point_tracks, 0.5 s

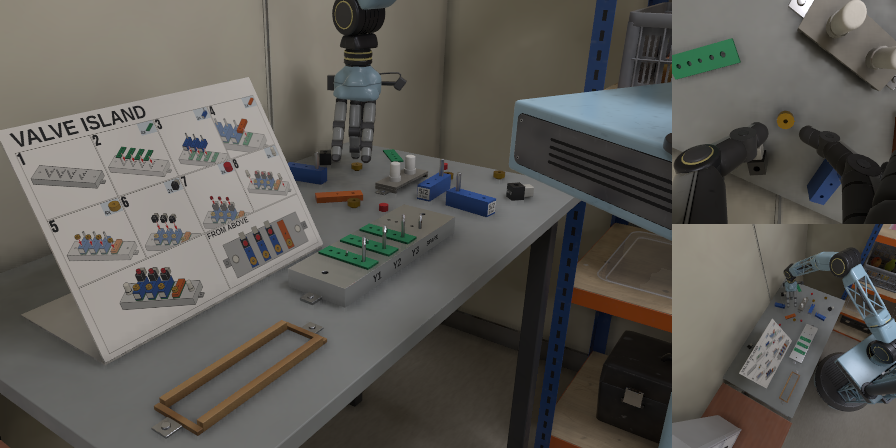R 46 -174 1444, 0 92 39, -12 39 -91, 36, tips 0 -31 176, 30 125 157, 0 28 178, -30 125 157. Base. Camera 460, -1 -92 -39
0: (356.6, 89.7, 1.396)
1: (357.1, 140.6, 1.469)
2: (354.7, 147.7, 1.418)
3: (0.000, -0.031, 0.176)
4: (0.030, 0.125, 0.157)
5: (0.000, 0.028, 0.178)
6: (-0.030, 0.125, 0.157)
base: (0.000, 0.000, 0.000)

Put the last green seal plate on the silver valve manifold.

0: (356.0, 100.9, 1.403)
1: (356.5, 151.0, 1.476)
2: (354.1, 158.4, 1.425)
3: (0.000, -0.030, 0.176)
